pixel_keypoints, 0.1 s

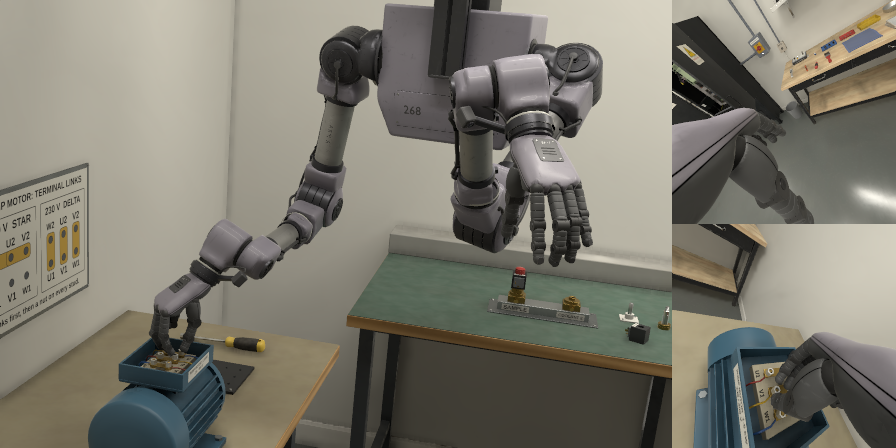R -304 234 1599, -8 96 27, -84 8 -54, 13, tips 15 33 124, 22 61 125, 5 61 125, -11 40 66, -27 38 60. L 249 23 1095, -7 96 26, -24 -27 93, 96, tips 15 12 123, 26 -105 124, 5 -106 125, -16 -106 122, -40 -102 103. Base. Camera 883, 7 -96 -26

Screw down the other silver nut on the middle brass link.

R343592501345677502336683499t500501500i500500500m500500500r500500500l500500500 L700390500669507500709544500 B500500500
